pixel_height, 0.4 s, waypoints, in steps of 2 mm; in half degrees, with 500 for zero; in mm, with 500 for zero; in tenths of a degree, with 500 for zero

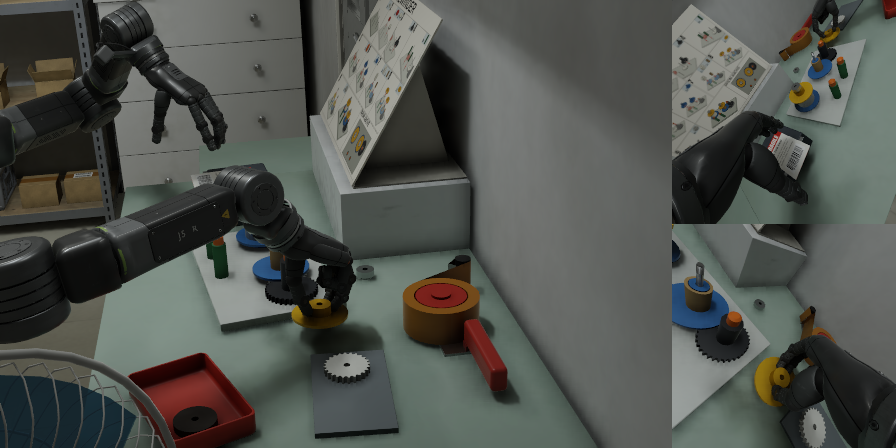R -52 626 1167, 0 100 0, 83 0 56, 24, tips 15 28 124, 24 67 125, 6 66 125, -10 43 56, -22 42 51. L -294 519 1603, -1 100 0, -92 -1 40, 96, tips 15 12 123, 21 -106 124, 4 -106 125, -12 -107 122, -28 -105 102. Base. Camera 1537, -2 40 92, 100 4 0

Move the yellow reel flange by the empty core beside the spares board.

R321321442500500500485t501513496i499493498m500494498r500499500l500500500 L206156506501490500500t500499500i500501501m500500500r500500500l500500500 B500500500
